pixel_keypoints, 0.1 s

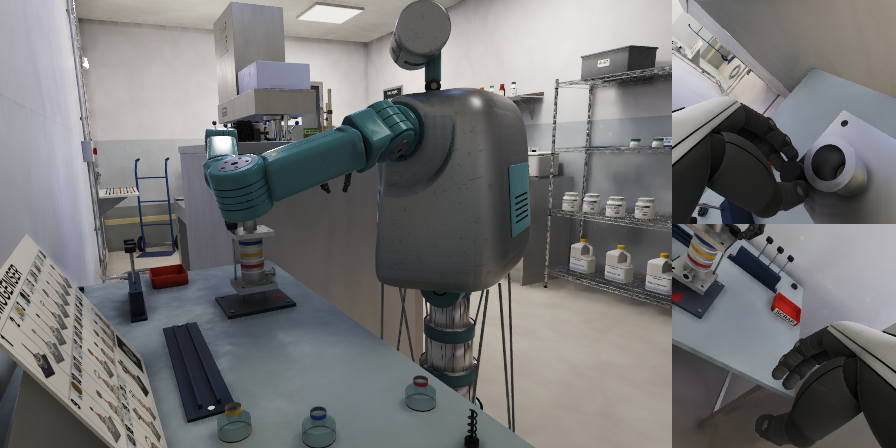R 1 -112 1396, 3 98 17, -98 6 -18, 38, tips 14 20 124, 24 73 125, 7 73 125. L -261 -2 1111, 3 98 17, 28 16 -95, 21, tips 16 -29 123, 24 -66 125, 6 -65 125. Base. Camera 393, -3 -98 -18

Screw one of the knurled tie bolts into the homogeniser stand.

R498388500t500500500m500500500 L393425500396498503395495497t499502501i500500501m500500501
